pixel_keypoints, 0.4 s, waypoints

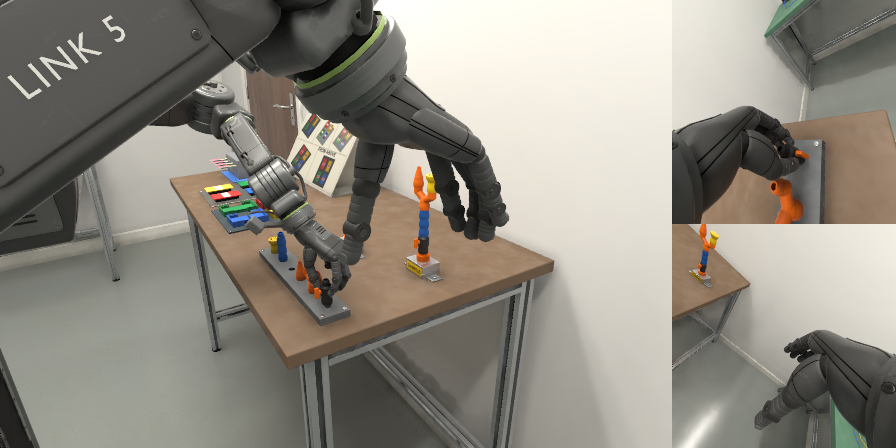R 55 8 318, 4 93 37, 89 -20 41, 81, tips 13 -10 103, 18 89 104, 3 89 105, -11 90 102, -24 88 86. L -17 111 767, 4 93 37, -91 -12 40, 15, tips 13 -24 104, 20 -52 105, 5 -53 105, -8 -34 52, -17 -33 47. Base. Camera 439, -4 -93 -37

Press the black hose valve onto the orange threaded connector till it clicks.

R578254499 L488435503485532500496534508t502482494i498509497m500510496r500500498l500500497 B500500500
